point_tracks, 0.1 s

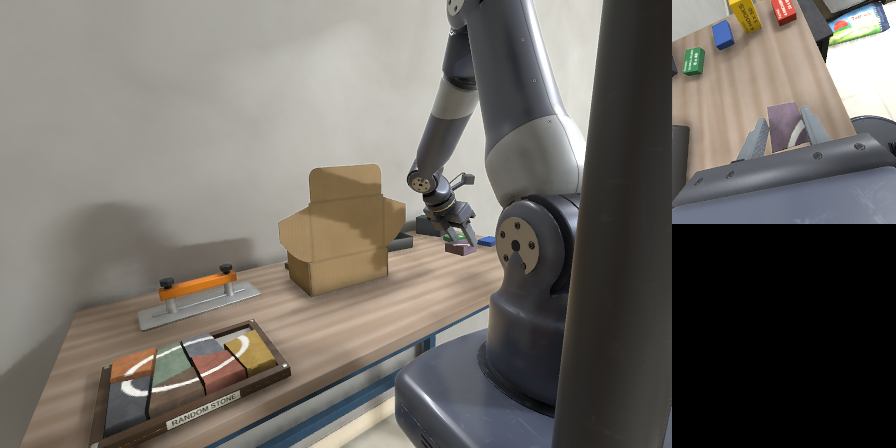R 331 38 799, 57 68 46, 49 16 -86, 48. Base. Camera 322, -5 -98 -21
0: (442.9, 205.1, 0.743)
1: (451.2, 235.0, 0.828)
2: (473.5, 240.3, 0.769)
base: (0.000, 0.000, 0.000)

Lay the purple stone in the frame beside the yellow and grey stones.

0: (441.5, 204.6, 0.738)
1: (451.5, 235.1, 0.818)
2: (470.6, 239.7, 0.768)
